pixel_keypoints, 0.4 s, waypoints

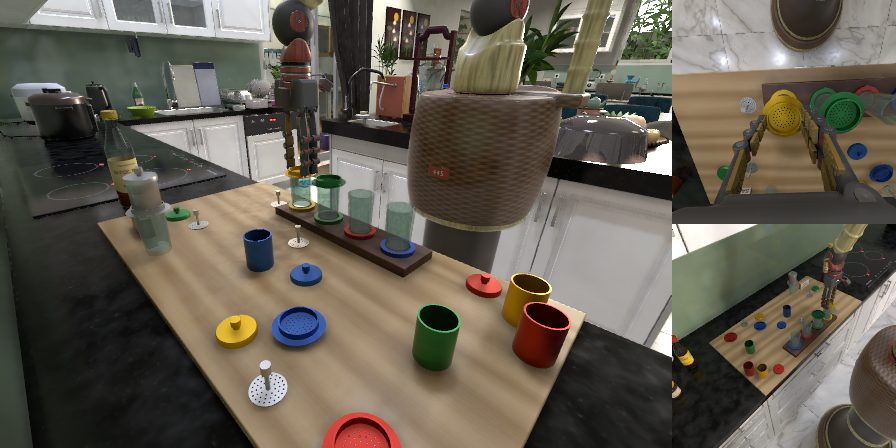R -85 -141 753, 0 90 43, 70 31 -65, 55. Camera 341, 1 -90 -43

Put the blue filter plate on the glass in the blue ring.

R461327500452404505475414496
